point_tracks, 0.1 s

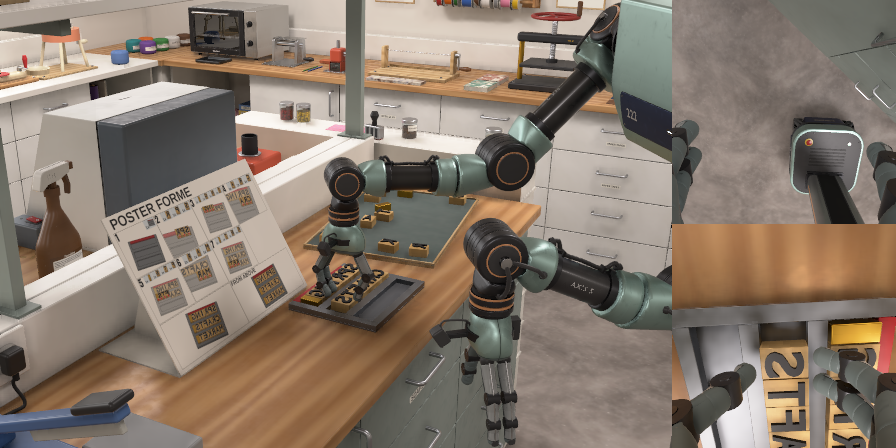R 16 133 1648, 0 93 36, -87 -18 46, 44, tips 0 -31 146, 12 31 147, -12 31 147. L 209 253 1165, 0 93 36, -16 -35 92, 126, tips 0 75 145, 12 -74 147, -12 -74 147. Base. Camera 760, 0 -93 -36
0: (342.9, 233.8, 1.605)
1: (357.1, 293.0, 1.634)
2: (328.9, 286.1, 1.663)
3: (0.000, -0.031, 0.146)
4: (0.012, 0.031, 0.147)
5: (-0.012, 0.031, 0.147)
10: (488.4, 326.7, 1.122)
11: (466.9, 375.1, 1.233)
12: (500.8, 432.6, 1.098)
13: (0.000, 0.075, 0.145)
14: (0.012, -0.074, 0.147)
15: (-0.012, -0.074, 0.147)
base: (0.000, 0.000, 0.000)

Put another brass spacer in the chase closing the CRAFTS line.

0: (344.9, 224.8, 1.608)
1: (359.2, 283.9, 1.637)
2: (330.6, 277.3, 1.666)
4: (0.012, 0.030, 0.146)
5: (-0.012, 0.030, 0.147)
10: (488.4, 326.8, 1.122)
11: (466.9, 375.2, 1.233)
12: (500.8, 432.7, 1.098)
